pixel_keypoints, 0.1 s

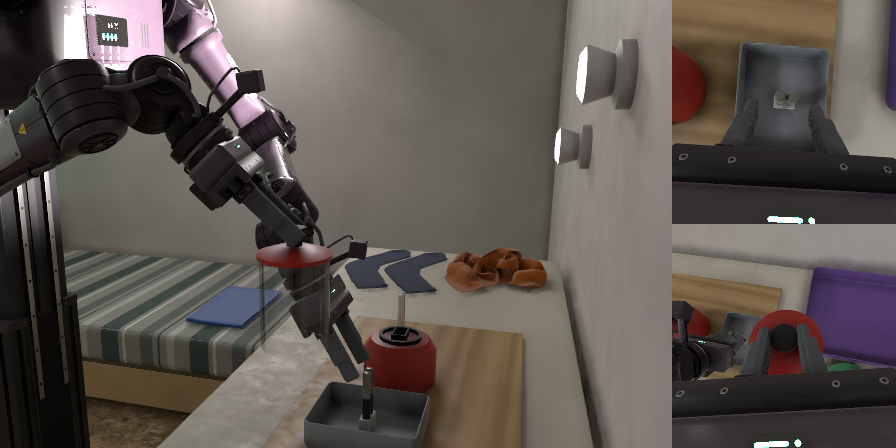R -48 7 698, 71 69 14, -3 22 -98, 27. L 27 199 895, 48 88 5, -29 21 -93, 52. Camera 1285, 0 -98 -22

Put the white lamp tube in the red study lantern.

R378394500457505482455511519 L479570535511689536524662534
